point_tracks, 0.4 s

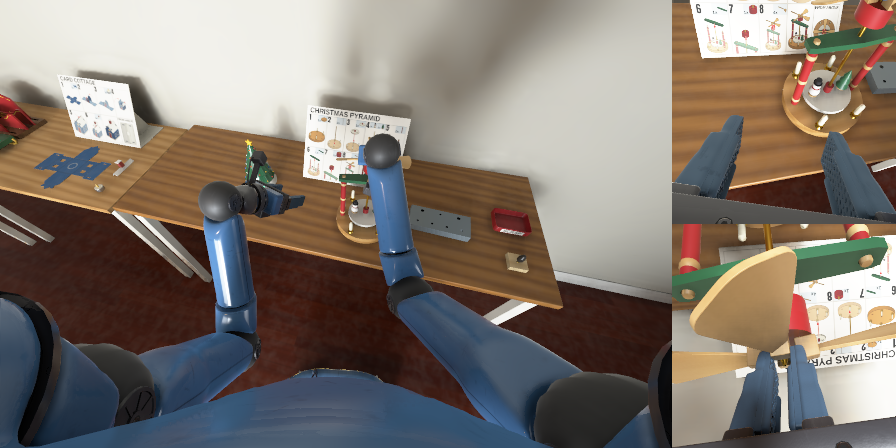R 113 -196 754, 7 -19 98, -100 -6 6, 13. L -126 -77 675, 41 -15 90, 85 43 -31, 65. Base. Head 3 54. Camera 826, 0 -58 -81
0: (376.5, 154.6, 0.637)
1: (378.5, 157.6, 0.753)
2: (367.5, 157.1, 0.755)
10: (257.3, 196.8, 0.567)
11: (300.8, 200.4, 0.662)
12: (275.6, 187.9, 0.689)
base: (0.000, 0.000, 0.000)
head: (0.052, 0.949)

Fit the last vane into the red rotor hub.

0: (376.5, 159.6, 0.637)
1: (376.4, 159.2, 0.752)
2: (369.7, 158.8, 0.753)
10: (257.3, 196.7, 0.567)
11: (300.7, 200.4, 0.662)
12: (275.6, 187.9, 0.688)
